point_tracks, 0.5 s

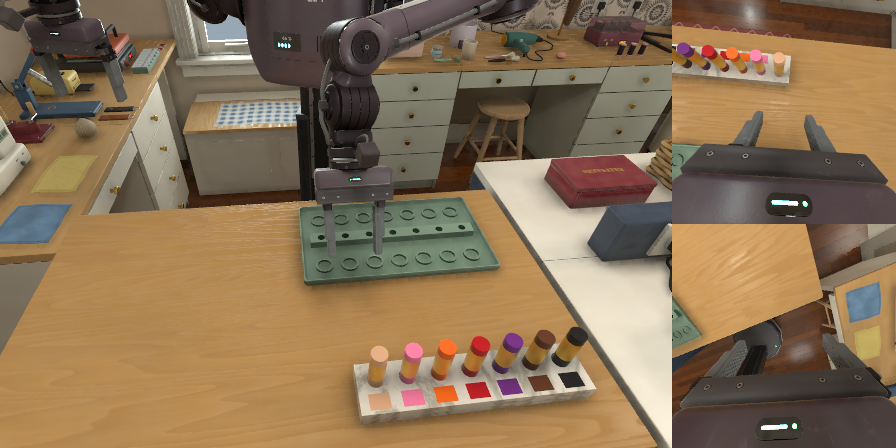R -449 -242 744, -1 75 66, -98 -13 13, 110. L 29 35 623, 4 97 22, -99 7 -10, 60. Base. Camera 1500, 1 -75 -66
0: (60.4, 19.2, 0.664)
1: (121.8, 93.3, 0.736)
2: (57.2, 87.2, 0.752)
10: (351.3, 167.3, 0.596)
11: (328.0, 248.1, 0.619)
12: (379.5, 244.3, 0.627)
base: (0.000, 0.000, 0.000)

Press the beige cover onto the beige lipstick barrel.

0: (60.6, 19.3, 0.665)
1: (121.9, 93.3, 0.736)
2: (57.2, 87.2, 0.752)
10: (345.9, 148.8, 0.611)
11: (323.7, 228.4, 0.634)
12: (374.0, 224.7, 0.642)
